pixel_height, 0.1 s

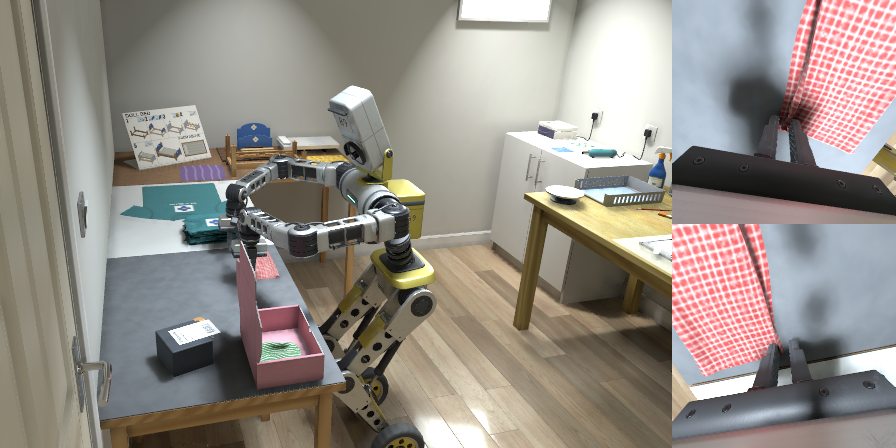R -335 934 2038, -6 100 -3, -94 -7 -34, 16. L -255 938 1831, -6 100 -3, 94 7 35, 16. Base. Camera 955, 2 38 93, 100 -4 0

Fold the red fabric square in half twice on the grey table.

R232240045 L247269033499503501500 B500500500
